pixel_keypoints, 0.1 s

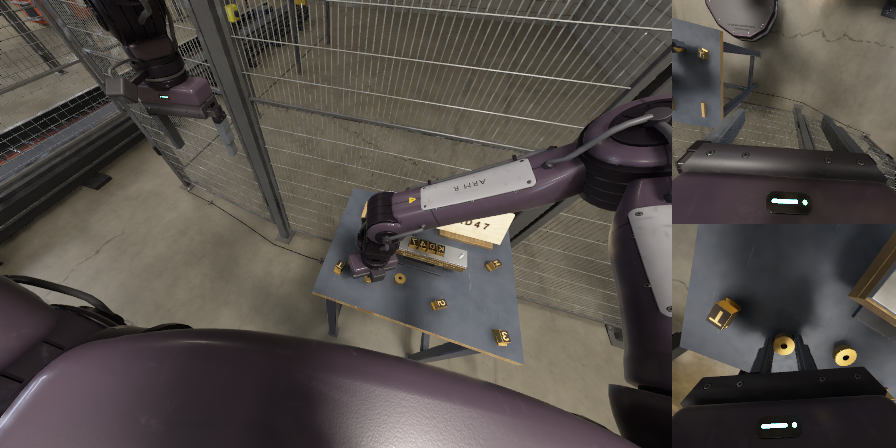R 90 149 632, 0 57 82, 97 -20 14, 29. L -270 -162 459, 0 57 82, -98 -16 11, 110. Base. Camera 622, 0 -57 -82

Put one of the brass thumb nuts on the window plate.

R537548496528578500534575494 L333285500340375500398387501 B500500500
